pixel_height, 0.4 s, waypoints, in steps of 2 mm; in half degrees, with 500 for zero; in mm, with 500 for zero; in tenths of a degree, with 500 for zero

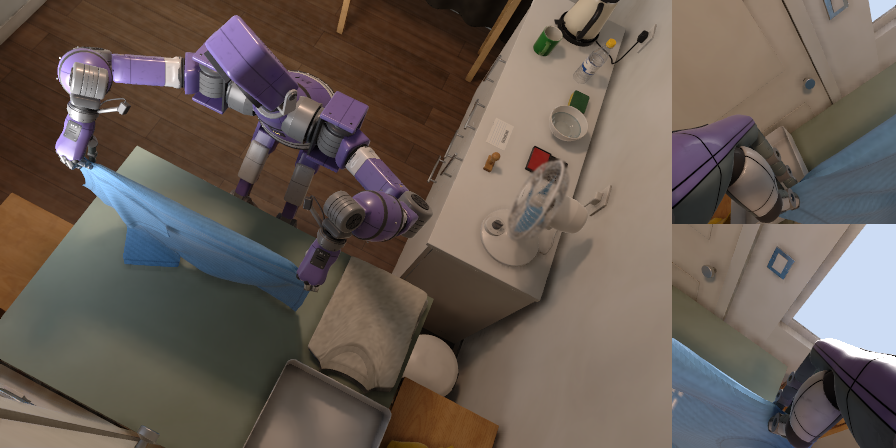R -401 1231 650, 0 100 0, -42 -1 -91, 0, tips 16 30 123, 21 46 124, 3 45 124, -13 47 122. L 133 1234 395, 0 100 0, 42 0 91, 1, tips 15 -30 124, 21 -46 124, 3 -46 125, -13 -47 122. Base. Camera 2426, 15 91 40, 99 -16 0

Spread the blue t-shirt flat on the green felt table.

R086157609495500503499t503532487i498482491m502493496r500500500 L307271608495500502499t504464484i498518490m502508494r500499500
